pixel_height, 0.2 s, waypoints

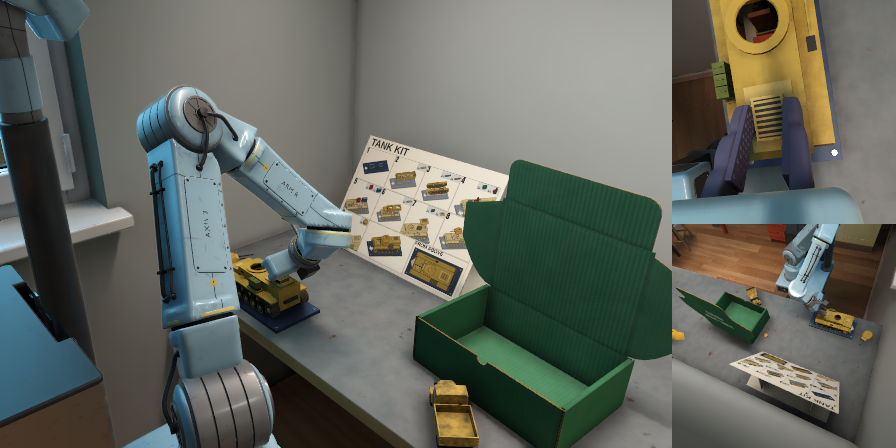R -99 572 1027, -47 74 49, 73 0 69, 23. Camera 663, 1 41 91, 100 -1 0

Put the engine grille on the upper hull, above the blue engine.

R284271089500500500497
